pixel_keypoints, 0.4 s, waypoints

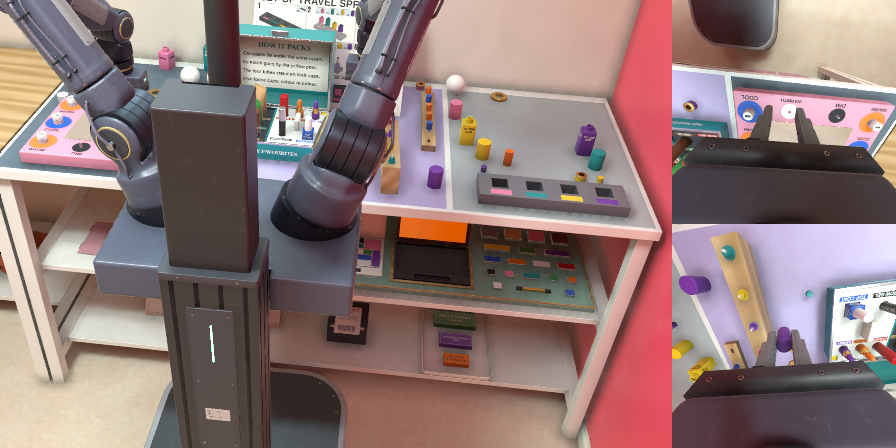R 75 -277 1726, -4 80 60, -99 -12 8, 20. L -467 -229 1622, -4 79 61, -100 -8 4, 32. Base. Camera 1749, 5 -79 -61

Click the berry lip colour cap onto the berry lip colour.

R483224548486293547478293545 L283271500 B500500500
